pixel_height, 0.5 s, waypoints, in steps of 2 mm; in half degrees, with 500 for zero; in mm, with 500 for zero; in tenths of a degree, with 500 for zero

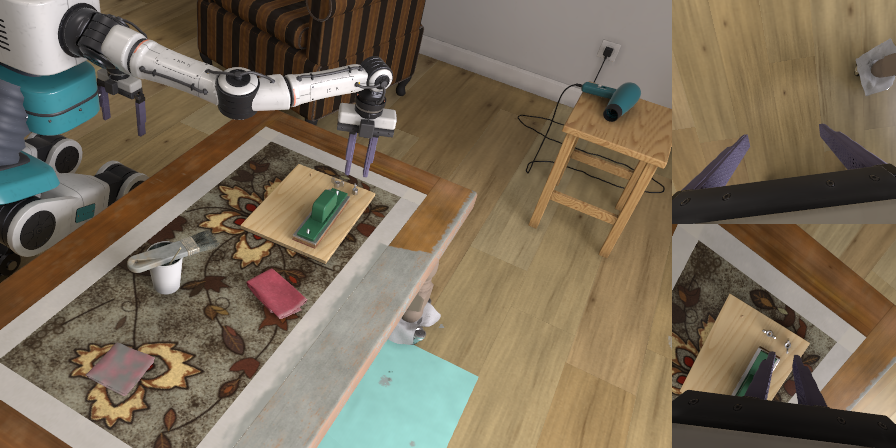R 167 925 1282, -1 100 1, 100 1 -3, 32. L -510 1154 1717, 0 100 0, 87 0 -49, 128. Base. Camera 1528, 8 65 76, 99 -12 0

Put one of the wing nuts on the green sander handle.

R359173292499491499500 L123122187500500500500 B501500500
